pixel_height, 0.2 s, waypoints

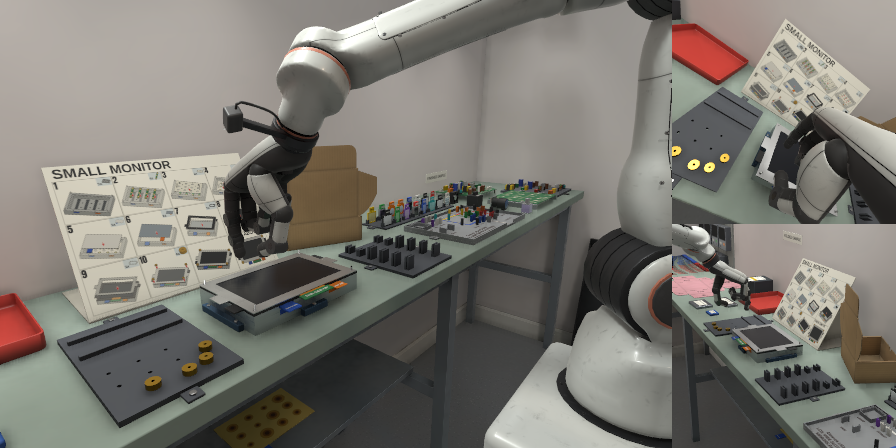R -127 201 596, 0 100 -2, -68 2 74, 30, tips 24 42 155, 21 124 178, 9 62 105, -14 58 94, -31 56 84. Base. Camera 339, 0 25 97, 100 2 0

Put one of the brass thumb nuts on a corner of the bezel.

R249256140505492502495t500500500i500488498m500500501r500500500l500500500 B500500500
